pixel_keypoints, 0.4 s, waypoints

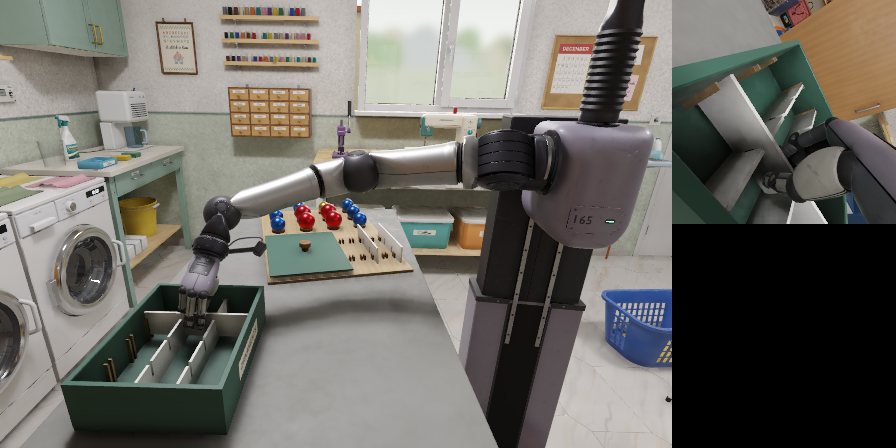R -244 173 658, -21 95 24, -2 24 -97, 1, tips 12 33 105, 20 46 105, 5 46 106, -9 35 51. Base. Camera 1315, 2 -94 -34

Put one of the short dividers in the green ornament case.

R372561505365650501361656509t501505499i499499500m500498499r500500500 B500500500
